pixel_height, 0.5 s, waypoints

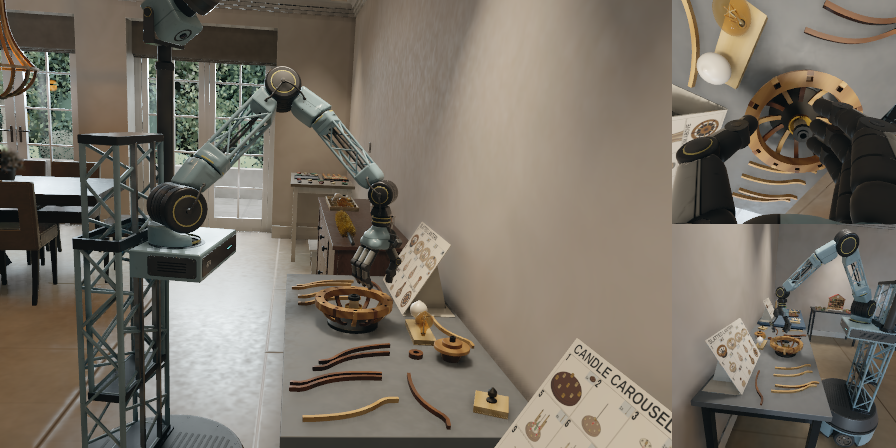R 160 501 1648, 0 100 0, -87 0 -50, 71, tips 0 -48 176, 30 46 178, 0 46 178, -30 46 178. Base. Camera 674, 1 20 98, 100 -5 0

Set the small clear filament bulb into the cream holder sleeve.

R416287167500469500501t500499500i500500500m500500500r500500500 B500500500
